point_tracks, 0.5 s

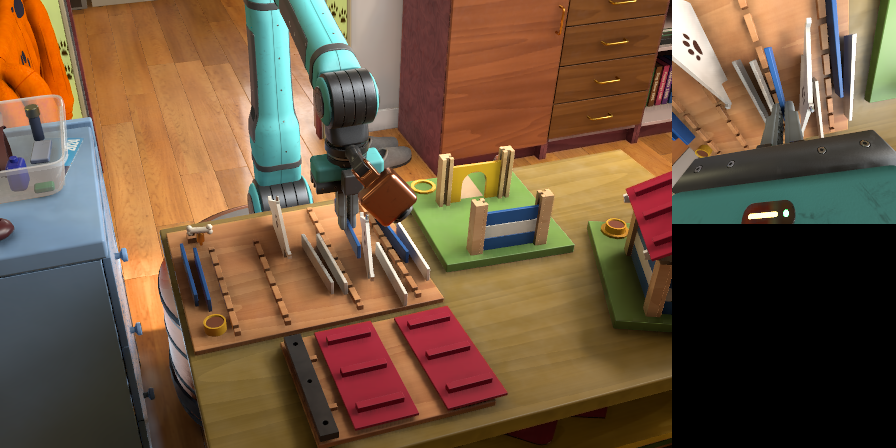R 18 -6 1328, 1 83 56, 97 -15 20, 5. Camera 839, -1 -83 -56
0: (345.8, 156.8, 1.261)
1: (338.8, 220.4, 1.326)
2: (353.2, 218.2, 1.331)

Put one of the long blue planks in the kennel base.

0: (389.1, 102.2, 1.236)
1: (381.3, 169.8, 1.301)
2: (392.9, 168.2, 1.305)
